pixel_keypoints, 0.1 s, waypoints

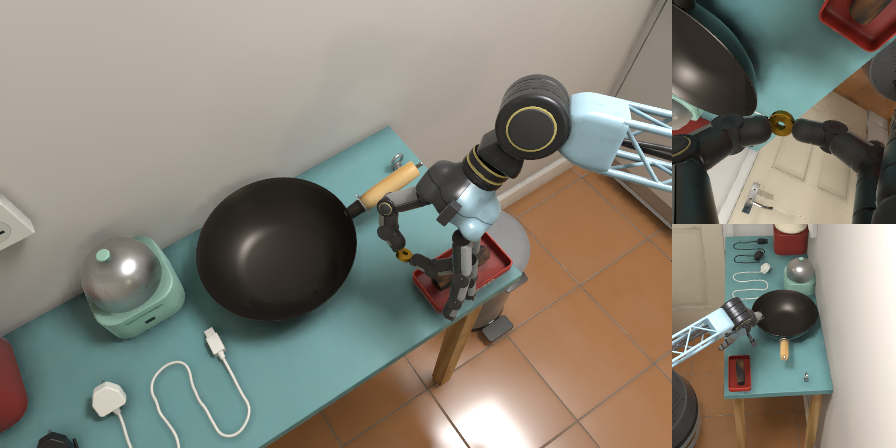R 105 47 818, -46 63 62, 76 64 -8, 17, tips 0 -23 158, 30 111 168, 0 17 160, -30 99 174. Base. Camera 894, -7 -50 -86

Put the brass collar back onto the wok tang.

R631444518573515508584529510t500503498i500501499m500497498r500500500 B500500500
